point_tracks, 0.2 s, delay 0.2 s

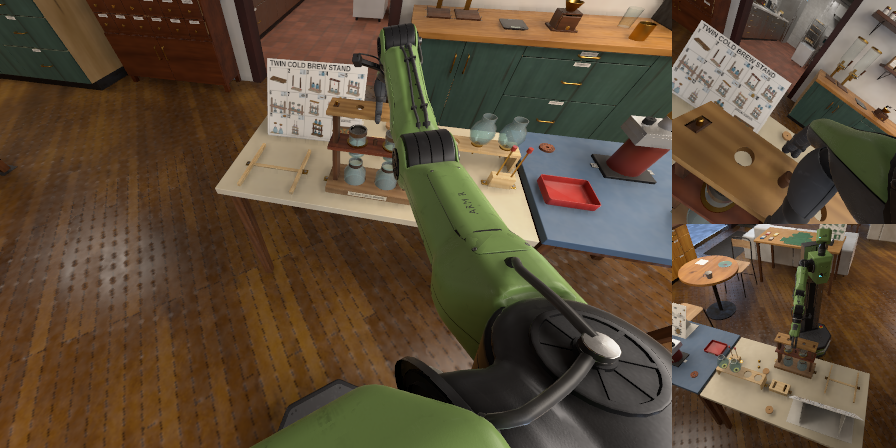R 126 -335 756, -2 61 80, 18 -78 60, 96, tips 15 -10 124, 23 101 126, 6 103 125, -10 40 66. Base. Head -25 52. Camera 685, 0 -61 -79
0: (385.8, 62.1, 0.661)
1: (376.9, 118.3, 0.721)
2: (380.0, 97.6, 0.791)
3: (0.015, -0.010, 0.124)
4: (0.023, 0.101, 0.126)
5: (0.006, 0.103, 0.125)
6: (-0.010, 0.040, 0.066)
base: (0.000, 0.000, 0.000)
head: (-0.437, 0.909)

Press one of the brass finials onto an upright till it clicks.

0: (385.8, 34.5, 0.610)
1: (378.3, 97.6, 0.670)
2: (378.5, 77.2, 0.740)
4: (0.024, 0.104, 0.125)
